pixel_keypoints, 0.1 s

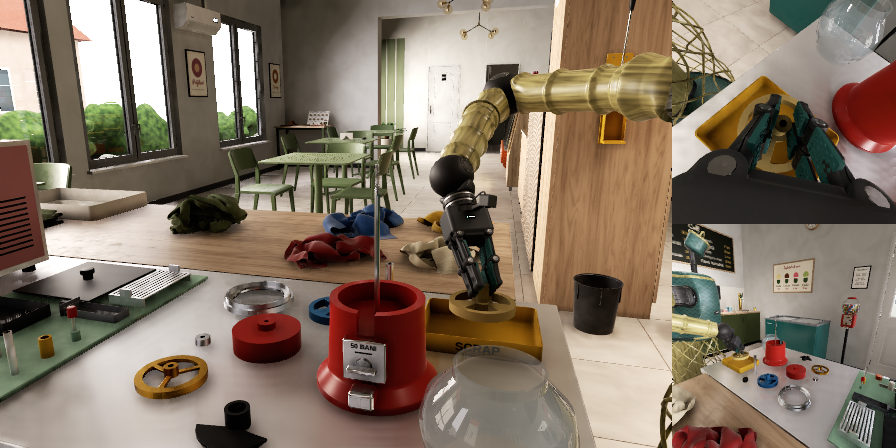R 258 102 861, 12 85 -51, -99 5 -14, 20. Base. Camera 415, -2 -97 -24

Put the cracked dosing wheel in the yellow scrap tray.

R628502501652589501637591503 B500500500
